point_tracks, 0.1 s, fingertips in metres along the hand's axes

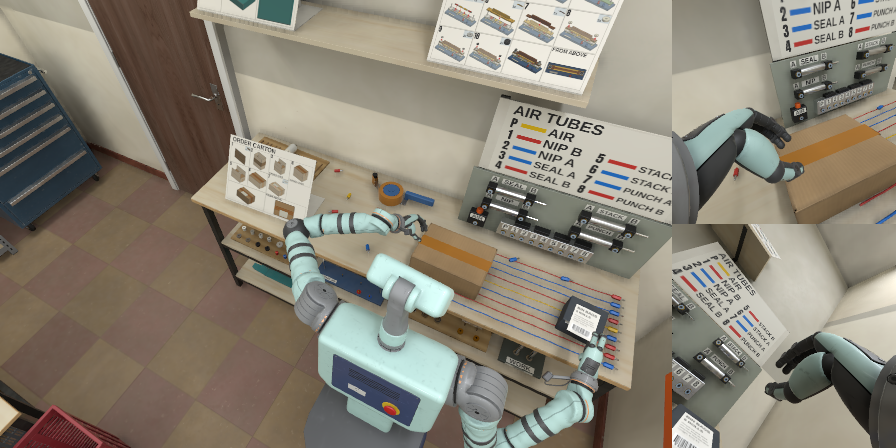R 728 330 1127, 56 -35 75, 19 -83 -53, 24, tips 13 21 105, 17 58 106, 3 58 105. L 298 34 1381, 58 65 49, -47 76 -45, 32, tips 12 -17 104, 18 -61 105, 3 -61 106. Base. Camera 1323, -4 -64 -77
0: (588.1, 365.3, 1.037)
1: (587.3, 344.2, 1.139)
2: (595.5, 333.7, 1.115)
3 thumb: (0.013, 0.021, 0.105)
4 index: (0.017, 0.058, 0.106)
5 middle: (0.003, 0.058, 0.105)
10: (403.5, 209.8, 1.322)
11: (417.8, 238.5, 1.369)
12: (423.3, 227.1, 1.393)
13 thumb: (0.012, -0.017, 0.104)
14 index: (0.018, -0.061, 0.105)
15 middle: (0.003, -0.061, 0.106)
base: (0.000, 0.000, 0.000)

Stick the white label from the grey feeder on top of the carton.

0: (585.4, 366.3, 1.055)
1: (584.8, 345.4, 1.157)
2: (592.8, 335.1, 1.134)
5 middle: (0.003, 0.058, 0.106)
10: (403.5, 209.8, 1.322)
11: (417.8, 238.6, 1.369)
12: (423.4, 227.1, 1.392)
